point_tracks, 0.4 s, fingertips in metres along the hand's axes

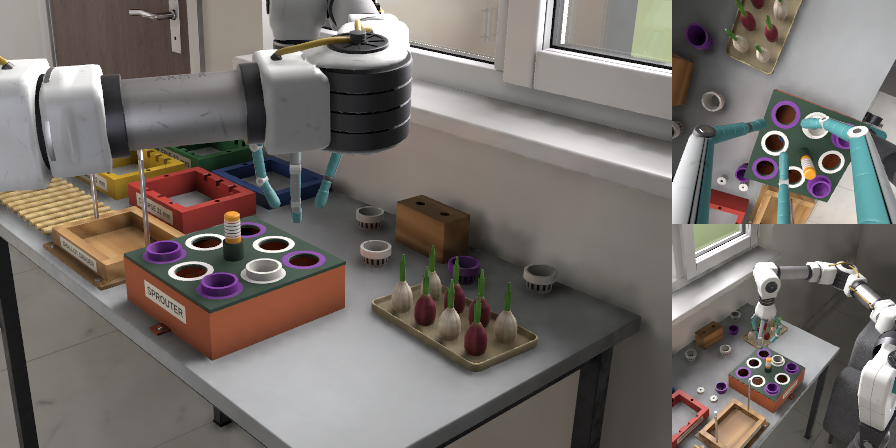R -55 -27 1245, -1 92 38, -86 19 -48, 58, tips 0 -35 199, 31 18 199, -31 18 200. Base. Camera 605, 0 -92 -38
0: (295.5, 122.0, 1.199)
1: (320.3, 199.2, 1.263)
2: (271.5, 209.2, 1.226)
3 thumb: (0.000, -0.035, 0.199)
4 index: (0.031, 0.018, 0.199)
5 middle: (-0.031, 0.018, 0.200)
base: (0.000, 0.000, 0.000)

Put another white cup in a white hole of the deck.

0: (347.7, 128.0, 1.293)
1: (371.5, 201.3, 1.350)
2: (322.5, 206.9, 1.328)
4 index: (0.031, 0.018, 0.200)
5 middle: (-0.031, 0.017, 0.200)
